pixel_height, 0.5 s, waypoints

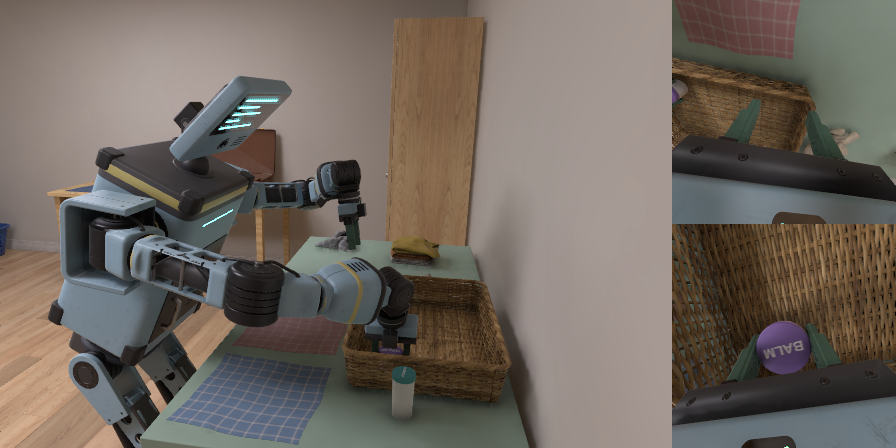R 134 580 1002, 6 95 30, 98 0 -18, 56. L 60 413 1360, 15 98 -13, 24 9 97, 60. Base. Camera 622, 0 25 97, 100 -1 0

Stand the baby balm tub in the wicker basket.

R390359039500501501494 L354242209 B500500500
